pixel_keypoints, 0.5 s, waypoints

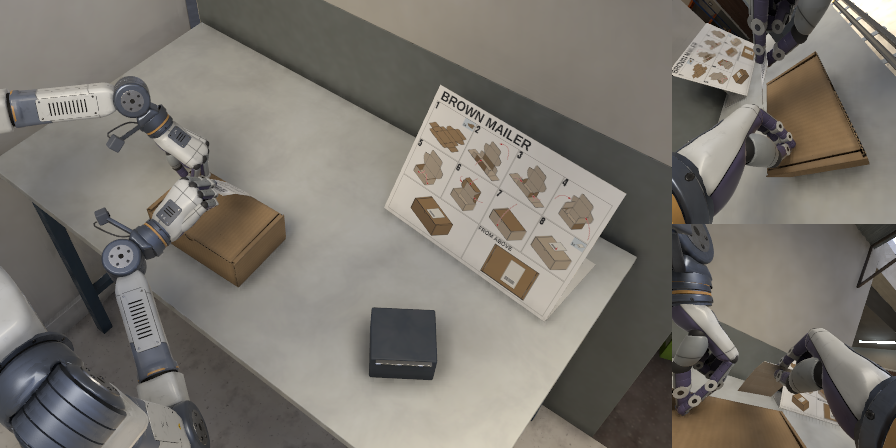R -240 -70 1367, 53 -27 80, 42 -74 -52, 0, tips 16 41 124, 19 51 126, 6 45 63, -10 43 56, -22 42 51. L -302 -86 1496, 1 61 79, -93 -29 24, 0, tips 15 -46 123, 24 -47 124, 6 -47 124, -10 -43 56, -22 -42 51. Base. Camera 1219, 0 -62 -79

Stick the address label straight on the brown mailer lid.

R332461499375446499379431497t503509497i501489496m500499500r500500500l501499500 L346383505353440505361444505t504475487i495511494m499511493r500500500l500500500
